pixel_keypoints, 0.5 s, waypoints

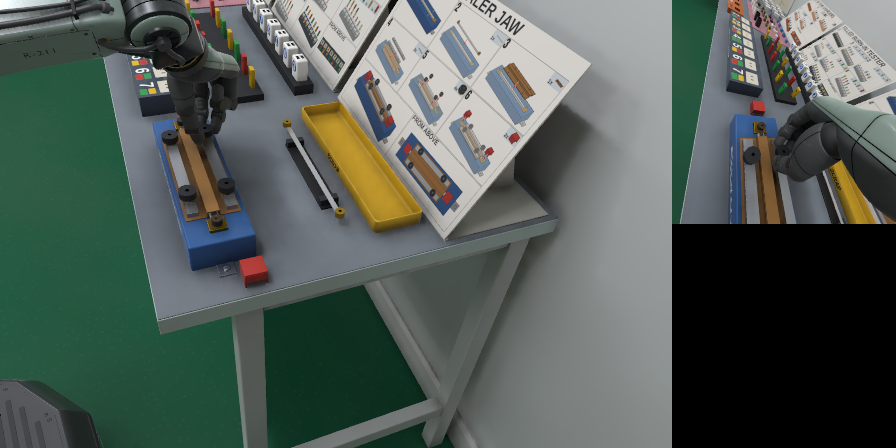R -207 -150 856, -7 74 67, 23 -64 73, 15, tips 20 40 148, 31 73 149, 8 75 150, -14 51 68. Base. Camera 1361, 7 -73 -68

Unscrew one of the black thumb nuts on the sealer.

R362246500372359508367350492t498516495i499494498m501493497r500499500 B500500500
